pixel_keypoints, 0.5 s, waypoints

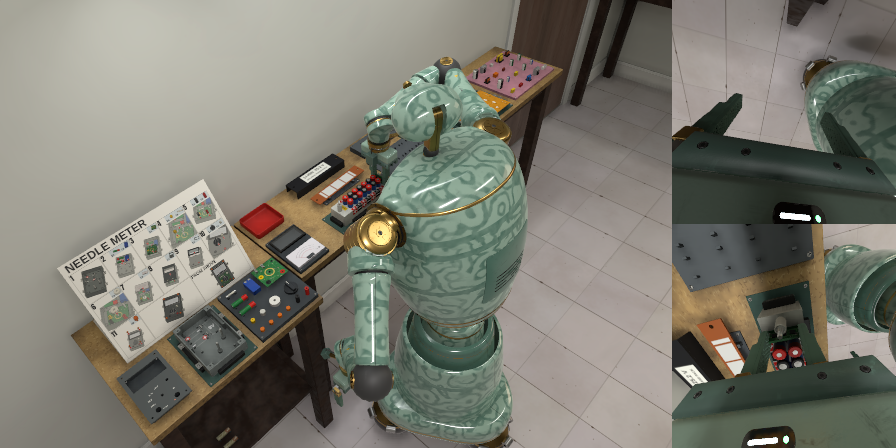R 140 -152 1697, 7 69 72, 71 47 -53, 39. L 53 494 1593, 7 70 71, 69 -55 47, 110. Base. Camera 1983, -7 -70 -71

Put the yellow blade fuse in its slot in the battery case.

R542380496533417498551432494 L515713500 B500500500
